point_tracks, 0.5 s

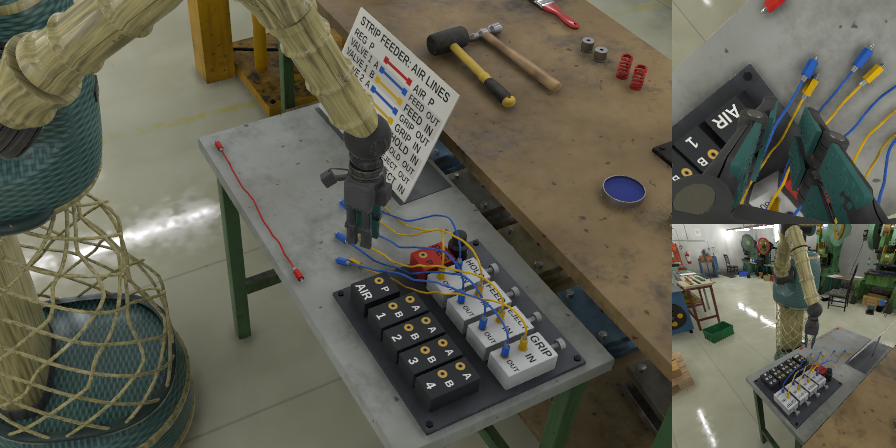R 53 17 1699, -2 76 65, 44 -58 68, 23. Base. Camera 2052, 0 -73 -69
0: (364.2, 183.4, 1.621)
1: (357.3, 237.9, 1.685)
2: (366.5, 225.0, 1.714)
base: (0.000, 0.000, 0.000)

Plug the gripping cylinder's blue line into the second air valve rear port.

0: (360.8, 204.7, 1.652)
1: (351.7, 254.9, 1.722)
2: (363.8, 242.7, 1.747)
